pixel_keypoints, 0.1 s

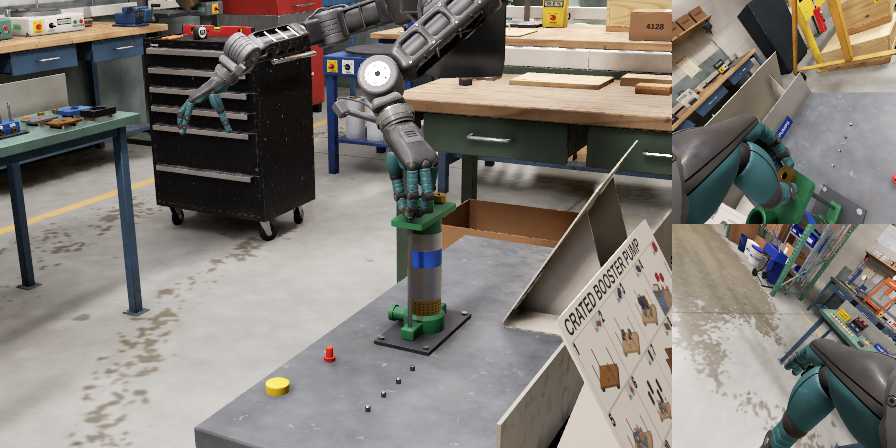R -337 -245 2335, 2 95 30, -100 3 -2, 96, tips 15 -12 123, 21 106 124, 4 106 125, -13 107 122. L 120 -26 1484, 4 95 29, -46 -24 85, 18, tips 15 -28 124, 24 -60 125, 6 -62 125, -11 -43 56. Base. Camera 663, -2 -95 -30

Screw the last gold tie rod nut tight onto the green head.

R367288500t500500500 L570369500569473496576478505t501480494i499508498m500511496r500500500 B500500500
